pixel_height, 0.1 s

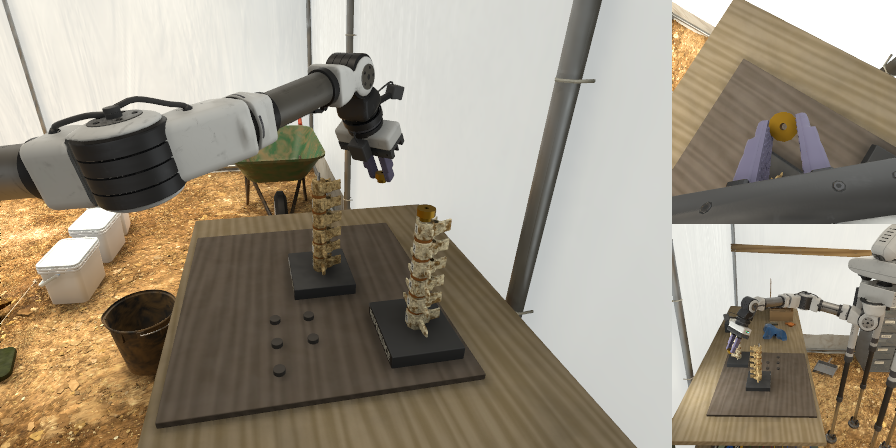R 89 277 779, 31 86 41, 81 -1 -59, 25. Base. Camera 502, 0 45 89, 100 0 0

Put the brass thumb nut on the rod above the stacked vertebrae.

R362158256500517501475 B500500500
